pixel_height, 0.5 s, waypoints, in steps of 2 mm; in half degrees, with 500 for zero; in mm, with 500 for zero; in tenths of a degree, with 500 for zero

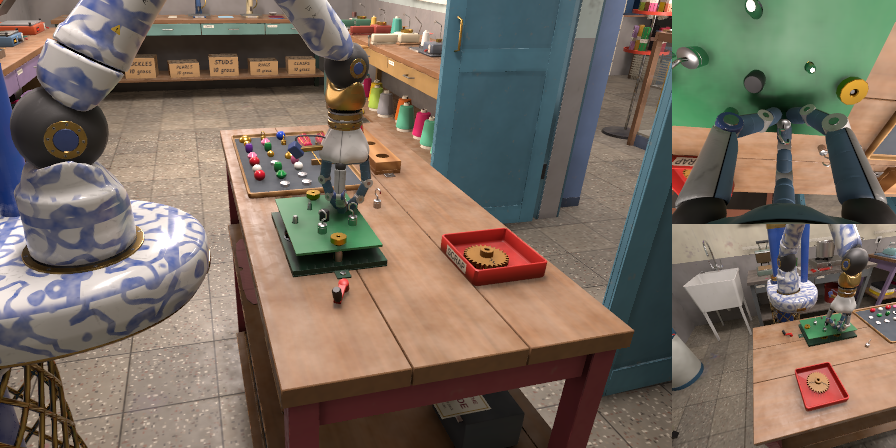R 20 397 902, 0 100 1, 17 -1 99, 8, tips 0 -12 144, 10 6 143, -11 7 144. Base. Camera 1300, 1 44 90, 100 -2 0

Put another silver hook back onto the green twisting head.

R342201454500500500523t500527482i468481471m533481471 B500500500
